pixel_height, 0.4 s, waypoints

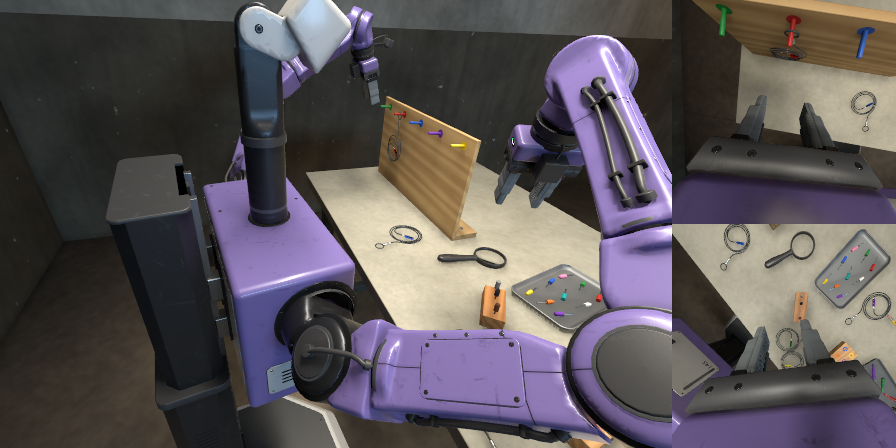R 313 242 511, 6 92 38, 99 0 -16, 45. L 122 214 1143, 28 94 21, 29 13 -95, 48. Base. Camera 549, 2 52 85, 100 -4 0

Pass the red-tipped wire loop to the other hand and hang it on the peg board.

R517195307 L370096335499500501500 B500500500
